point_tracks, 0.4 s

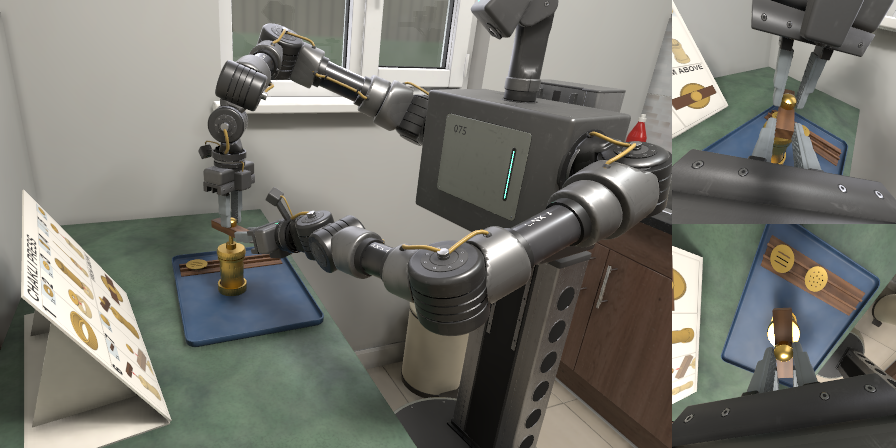R -228 -11 1043, -6 93 37, 47 -30 83, 24. L -191 22 1023, -76 1 64, 62 -26 74, 23. Camera 577, 5 -92 -38
0: (228.6, 164.4, 0.998)
1: (223.2, 221.2, 1.025)
2: (236.5, 215.2, 1.061)
10: (284.6, 233.9, 0.946)
11: (252.8, 230.7, 1.039)
12: (237.5, 236.3, 1.007)

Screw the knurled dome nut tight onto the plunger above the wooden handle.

0: (228.1, 166.2, 1.000)
1: (221.8, 219.4, 1.045)
2: (237.7, 220.1, 1.046)
10: (283.9, 234.3, 0.947)
11: (250.4, 231.6, 1.036)
12: (238.6, 236.1, 1.012)
